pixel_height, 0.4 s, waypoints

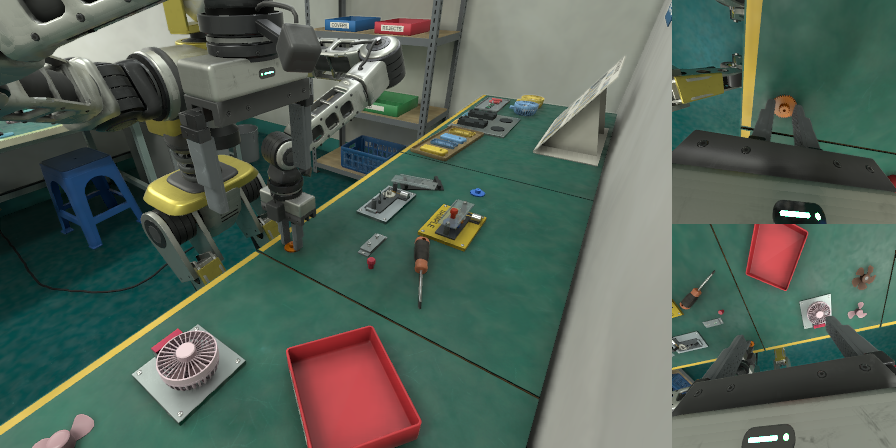R -79 171 343, 0 100 0, -61 0 -79, 110. L -102 466 621, 0 100 0, 80 0 -60, 25. Base. Camera 485, -1 56 83, 100 1 0

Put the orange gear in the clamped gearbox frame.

R262175315 L291241015500500500500 B499500500
